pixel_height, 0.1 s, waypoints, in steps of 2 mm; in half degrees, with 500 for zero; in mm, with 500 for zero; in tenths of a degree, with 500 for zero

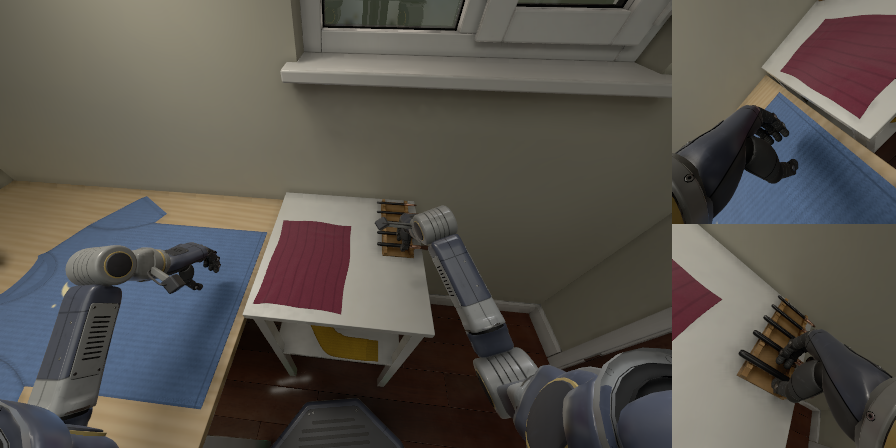R 199 586 451, 0 100 0, 11 0 99, 23, tips 15 27 125, 24 65 126, 6 66 125, -10 40 66, -21 39 60. L -330 561 322, 0 100 0, -38 0 -93, 39, tips 15 -20 124, 21 -74 125, 4 -74 125, -12 -75 122, -28 -76 109. Base. Camera 1423, 0 75 67, 100 0 0

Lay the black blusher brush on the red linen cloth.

R401243415501500500490t500505500i500494500m500495500r500500500l499500500 L205275431500500500501t500500500i500499500m500500500r500500500l500500500 B500500500
